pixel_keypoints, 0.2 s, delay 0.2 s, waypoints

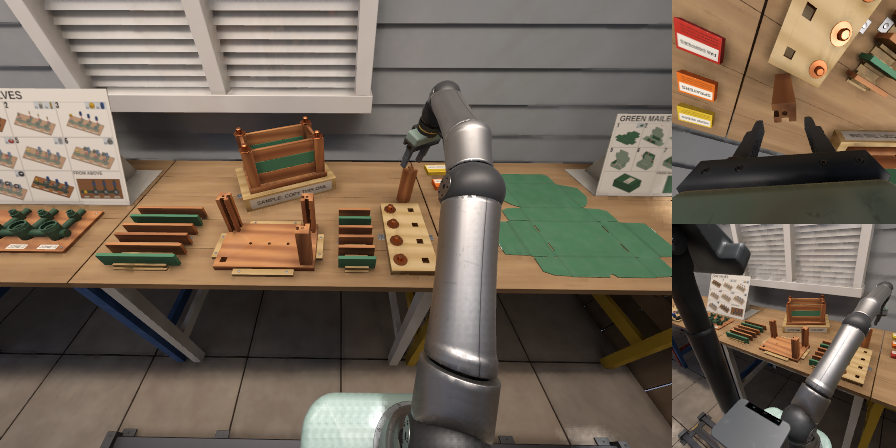R 254 -211 838, -13 54 83, -86 36 -36, 58. Base. Camera 1446, 0 -71 -71

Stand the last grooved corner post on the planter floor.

R589364508583403506564413507 B500501500
